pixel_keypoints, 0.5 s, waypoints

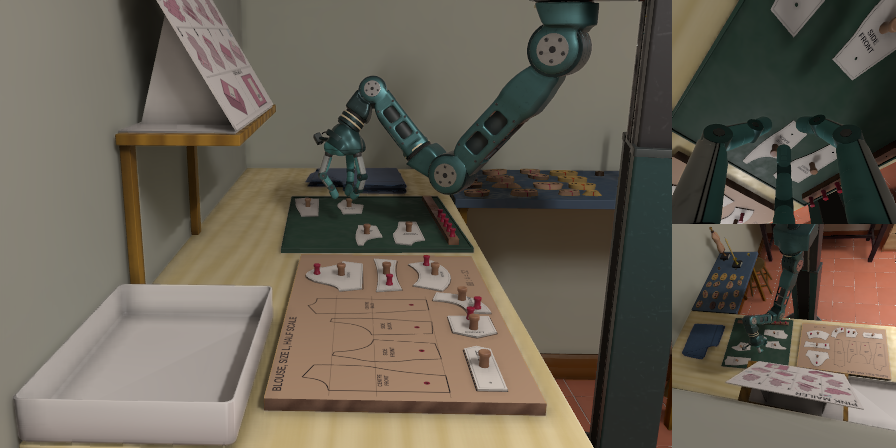R 23 -77 1644, 2 97 25, 97 -8 25, 34, tips 0 -25 153, 22 13 153, -22 13 152. Base. Camera 455, 0 -96 -27

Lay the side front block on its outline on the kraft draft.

R513375602504442607521442596i500500500m500500500 B500500500
